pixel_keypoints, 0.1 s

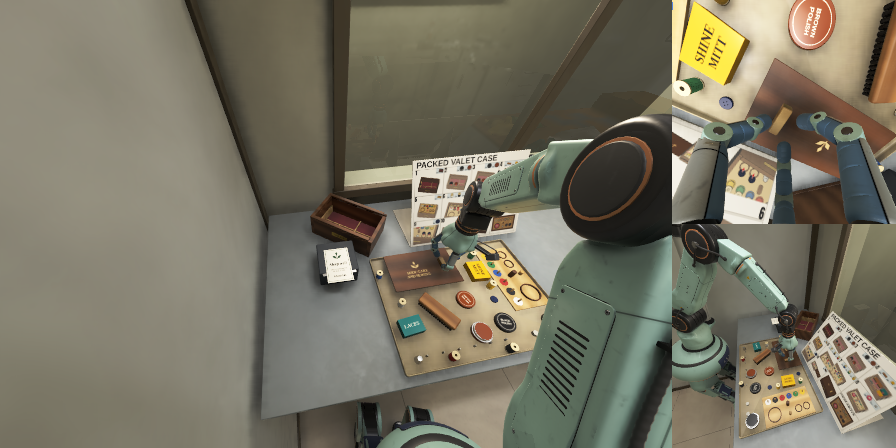R 342 109 702, -1 66 75, -99 12 -12, 34, tips 0 -25 147, 22 12 146, -21 12 147. Base. Camera 665, 0 -66 -75

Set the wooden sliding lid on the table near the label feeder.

R621520522612553518599556520t500500500i500500500m500500500 B500500500
